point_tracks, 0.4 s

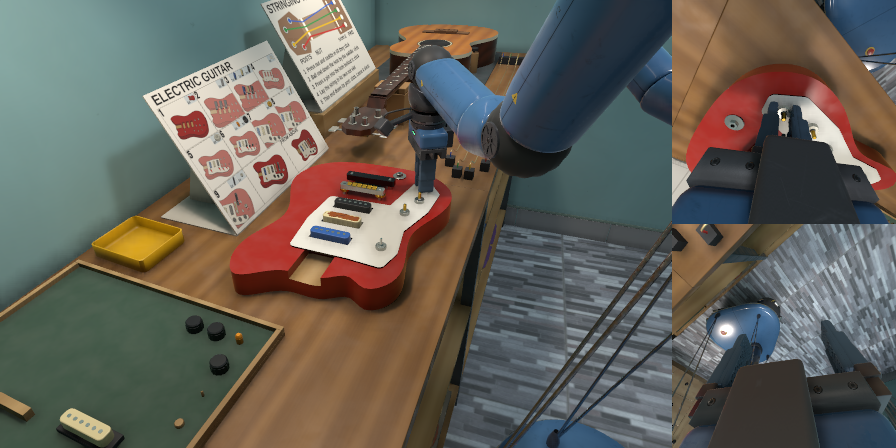R 491 -206 1016, 5 83 55, 74 -40 54, 94. L 173 -81 947, 4 83 55, 11 55 -83, 17. Base. Camera 529, -4 -83 -55
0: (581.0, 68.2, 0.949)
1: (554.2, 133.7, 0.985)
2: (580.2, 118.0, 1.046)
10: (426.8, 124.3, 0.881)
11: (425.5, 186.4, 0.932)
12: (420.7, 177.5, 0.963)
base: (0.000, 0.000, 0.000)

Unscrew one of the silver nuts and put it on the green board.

0: (581.2, 68.2, 0.949)
1: (554.3, 133.6, 0.985)
2: (580.4, 118.0, 1.046)
10: (426.8, 123.7, 0.882)
11: (428.1, 182.5, 0.943)
12: (418.7, 180.2, 0.952)
